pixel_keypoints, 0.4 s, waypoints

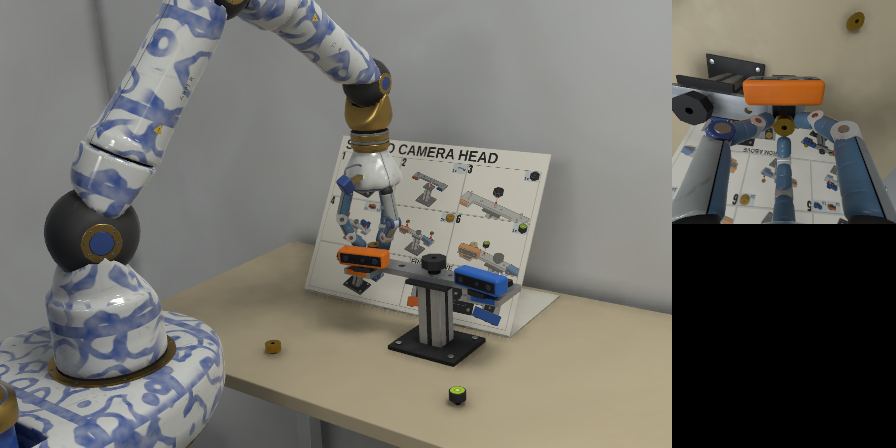R 63 26 1368, 6 95 30, -53 -22 82, 28, tips 0 -22 147, 19 11 146, -19 11 147. Base. Camera 603, -7 -95 -30

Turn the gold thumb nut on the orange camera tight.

R533405498547516505528511491t500507500i494497500m507496500 B500500500
